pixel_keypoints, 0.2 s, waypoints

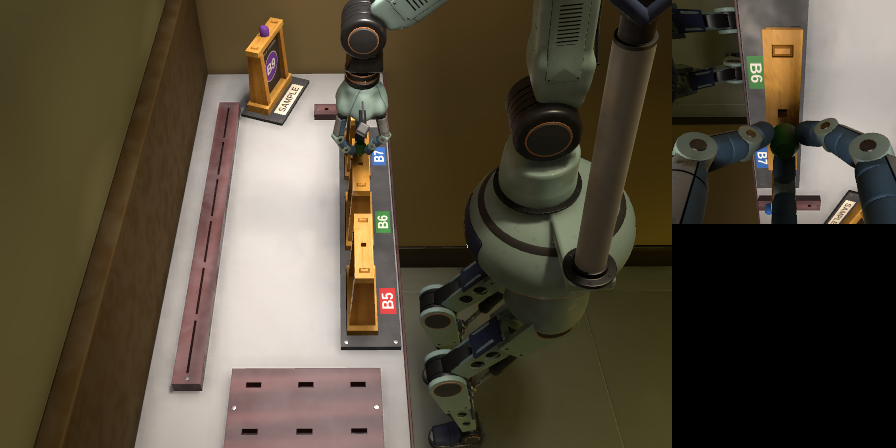R 45 -148 1293, 1 65 76, -87 -38 33, 17, tips 0 -17 146, 15 9 146, -13 8 146. Base. Camera 1095, -1 -66 -75

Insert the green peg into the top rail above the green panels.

R525311502529390503517384500t500504498i493495497m504497498 B499500500
